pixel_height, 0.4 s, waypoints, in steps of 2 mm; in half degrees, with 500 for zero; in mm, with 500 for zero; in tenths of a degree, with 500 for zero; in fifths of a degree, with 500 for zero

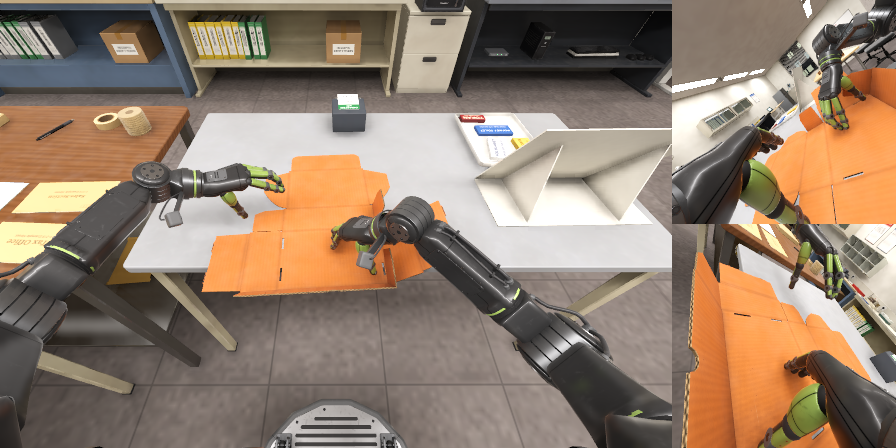R 41 563 368, 1 100 -1, -76 2 65, 96, tips 15 -12 123, 21 104 125, 4 106 125, -12 107 121, -28 104 102. L -180 488 478, 48 85 22, -81 52 -28, 96, tips 15 12 123, 21 -106 124, 4 -106 126, -13 -107 122, -27 -103 103. Base. Head 0 50. Camera 1364, 0 77 64, 100 0 0

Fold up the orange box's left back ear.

R352258396518500501500t500500500i500501499m500499500r500500500l500500500 L247189440507484474499t500500500i500501500m500500500r500500500l500498500 E501500
